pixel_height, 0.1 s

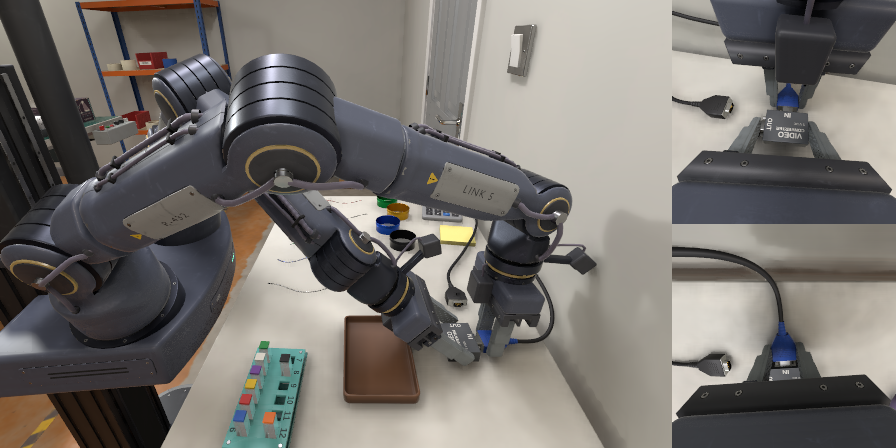R 218 408 392, -5 100 0, 0 0 -100, 33. L 168 408 396, 75 66 0, 0 0 -100, 66. Base. Camera 426, -2 47 88, 100 3 0

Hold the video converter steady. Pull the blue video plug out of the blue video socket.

R495337018500500497467 L452337017500500501490 B500500500
